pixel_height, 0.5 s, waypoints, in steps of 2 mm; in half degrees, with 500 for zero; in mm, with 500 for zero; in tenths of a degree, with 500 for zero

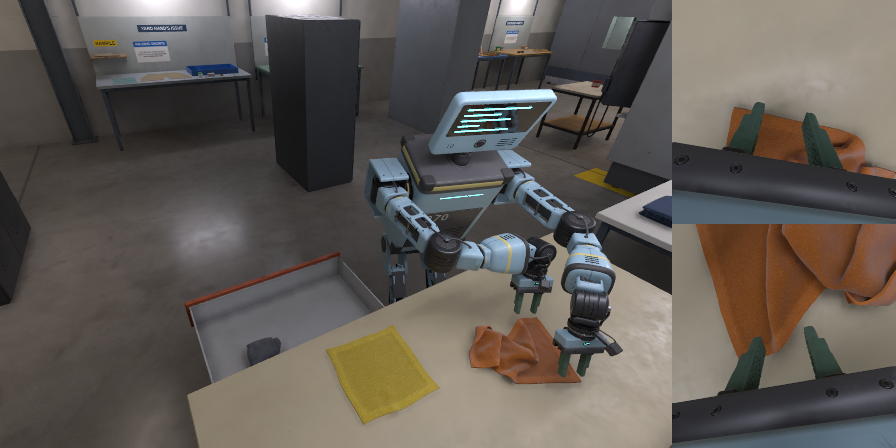R 637 842 809, 0 97 -24, -100 -2 -6, 45. L 669 852 591, 2 96 -27, -100 0 -5, 44. Base. Camera 1756, 1 54 84, 100 -2 0

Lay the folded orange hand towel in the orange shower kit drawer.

R528310454496502499500 L571370452 B500500500
